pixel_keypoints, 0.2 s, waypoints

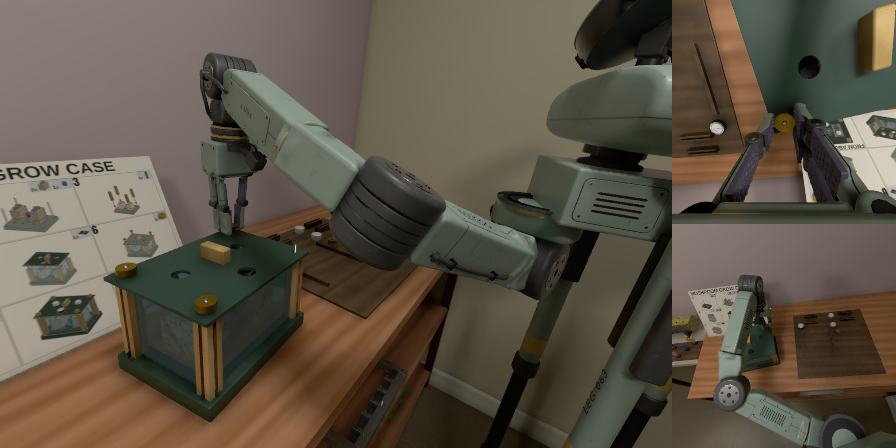R -198 -6 590, -11 93 34, -63 20 -75, 22. Base. Camera 395, 11 -93 -34

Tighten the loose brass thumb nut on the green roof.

R394399500406489513383499486 B500500500
